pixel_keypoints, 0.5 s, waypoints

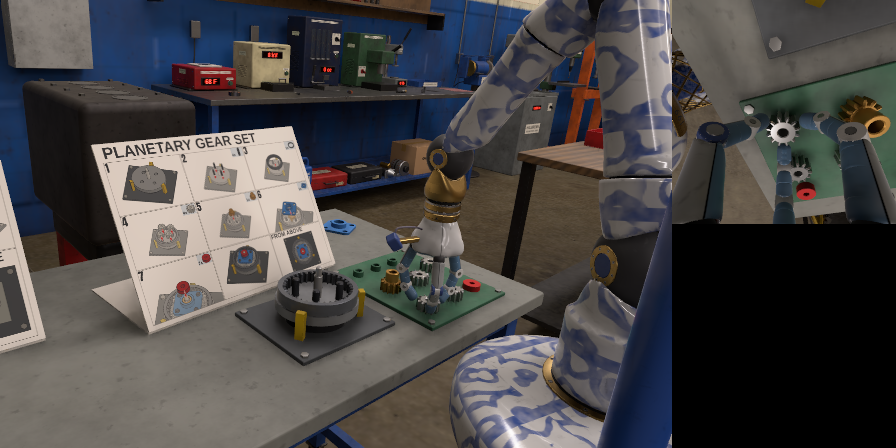R 162 129 942, -8 94 33, 3 -33 94, 40, tips 0 -28 146, 25 14 147, -24 14 147. Base. Camera 444, 7 -94 -33

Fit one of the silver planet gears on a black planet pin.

R600515500592617511590603489t500511496i487493496m515492494 B500501500
